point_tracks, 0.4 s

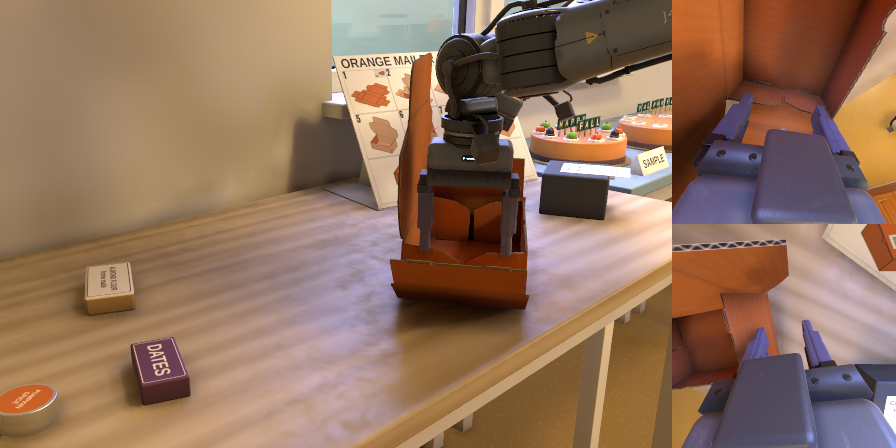R 213 -97 1071, -39 84 37, 24 -29 93, 50. L 157 21 828, 0 95 30, 98 6 -19, 86. Base. Camera 1133, 0 -95 -30
0: (507.5, 91.1, 1.027)
1: (469.2, 165.9, 1.039)
2: (471.7, 156.6, 1.103)
10: (469.8, 142.5, 0.792)
11: (508.9, 243.0, 0.818)
12: (420.6, 237.6, 0.839)
base: (0.000, 0.000, 0.000)

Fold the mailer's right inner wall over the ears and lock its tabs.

0: (506.9, 113.5, 0.998)
1: (467.5, 189.8, 1.011)
2: (470.1, 179.3, 1.073)
10: (472.3, 151.3, 0.795)
11: (509.0, 251.7, 0.822)
12: (421.9, 245.0, 0.841)
